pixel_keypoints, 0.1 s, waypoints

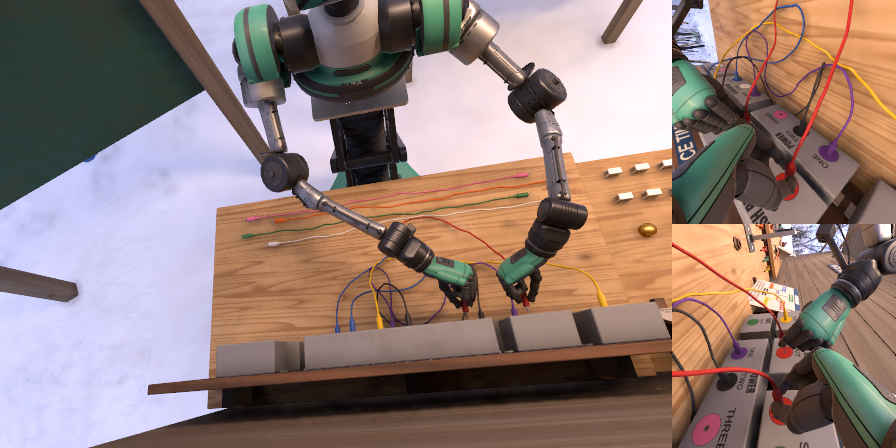R 293 179 807, 34 89 30, 90 -22 -38, 3, tips 15 34 124, 16 59 125, 7 45 63, -10 43 57, -22 41 51. L 422 165 787, 40 86 30, 84 -22 -50, 2, tips 16 -35 124, 16 -60 125, 7 -45 63, -10 -43 56, -22 -42 51. Base. Camera 1021, -18 -35 -92

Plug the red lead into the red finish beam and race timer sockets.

R614551496623619496630617499t501507498i501493498m500500500r500500499l500500500 L674545496691611500683612495t499494498i501506498m500500500r500500500l500500500 B500500500
